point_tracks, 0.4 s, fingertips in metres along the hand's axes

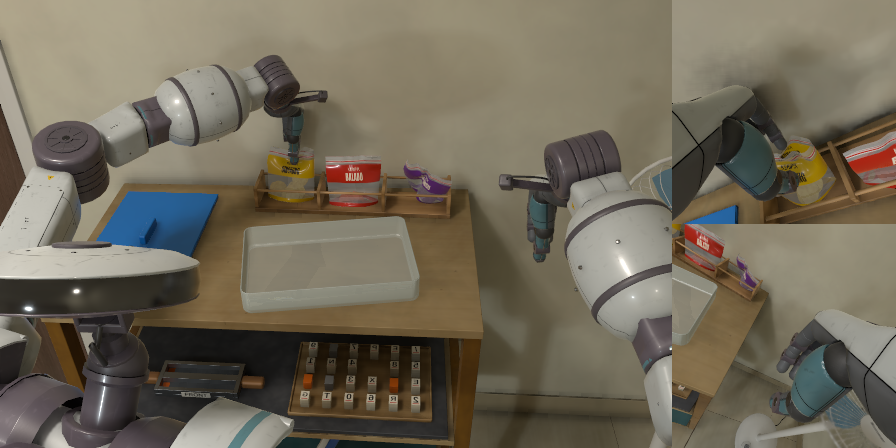R 347 31 1179, 3 82 58, 18 -57 80, 31, tips 22 32 153, 30 84 155, 6 83 154. L -99 -175 1654, 4 84 55, 1 55 -84, 21, tips 21 -29 153, 23 -86 155, 9 -54 92. Camera 947, -4 -82 -58
0: (548.6, 181.1, 1.110)
1: (539.4, 250.0, 1.159)
2: (537.8, 232.4, 1.199)
3 thumb: (0.022, 0.032, 0.153)
4 index: (0.030, 0.084, 0.155)
5 middle: (0.006, 0.083, 0.154)
10: (290.1, 103.1, 1.588)
11: (293.4, 153.8, 1.637)
12: (294.0, 146.0, 1.671)
13 thumb: (0.021, -0.029, 0.153)
14 index: (0.023, -0.086, 0.155)
15 middle: (0.009, -0.054, 0.092)

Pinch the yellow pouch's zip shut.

0: (548.4, 181.0, 1.110)
1: (539.2, 249.9, 1.159)
2: (537.6, 232.2, 1.200)
3 thumb: (0.022, 0.033, 0.153)
10: (290.4, 103.4, 1.595)
11: (293.4, 152.4, 1.650)
12: (294.5, 147.4, 1.672)
13 thumb: (0.021, -0.038, 0.153)
14 index: (0.024, -0.074, 0.155)
